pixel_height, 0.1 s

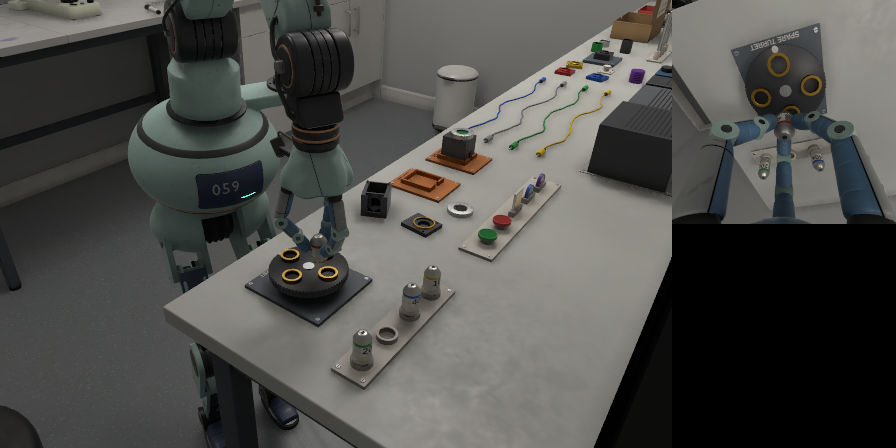R -23 435 655, 1 100 -1, 99 -1 14, 19, tips 0 -17 146, 16 9 146, -15 9 145. Base. Camera 529, 0 53 85, 100 0 0

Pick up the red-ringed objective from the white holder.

R302231095500481501485t500512494i484490491m516492491 B500500500
